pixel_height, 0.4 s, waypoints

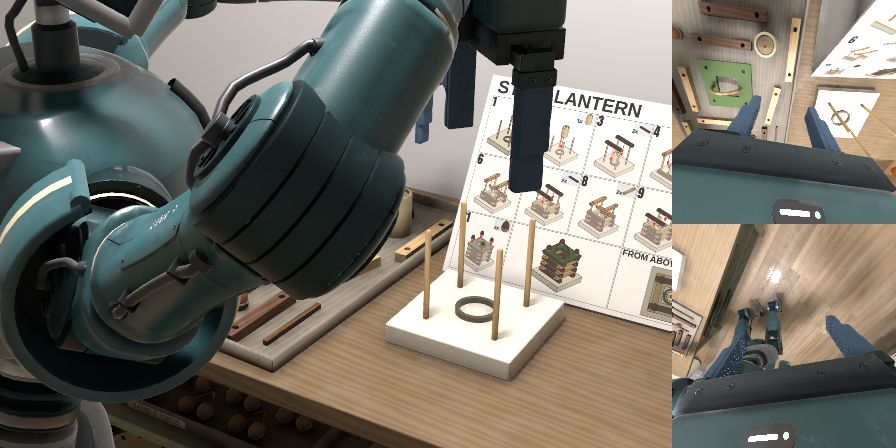R 106 292 729, 0 100 0, 26 0 -96, 110. L 90 585 1508, -1 100 -1, 74 1 -68, 62. Base. Camera 799, 0 44 90, 100 1 0

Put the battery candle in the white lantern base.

R491140506 L397152142501486500500 B500500500
